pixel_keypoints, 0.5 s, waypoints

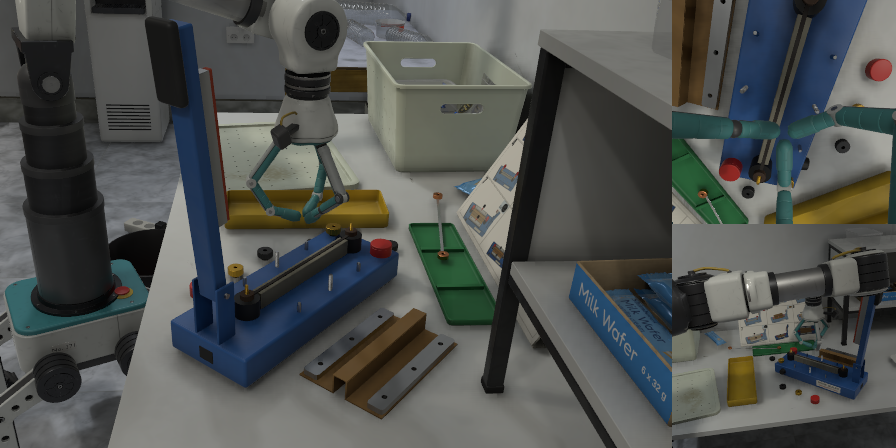R -46 12 988, -4 89 45, -63 -37 68, 9, tips 0 -11 168, 9 5 168, -9 6 168. Base. Camera 1282, 4 -89 -45

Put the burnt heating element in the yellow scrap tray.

R466422503473543504455531501t500500500i500501500m500500500 B500500500
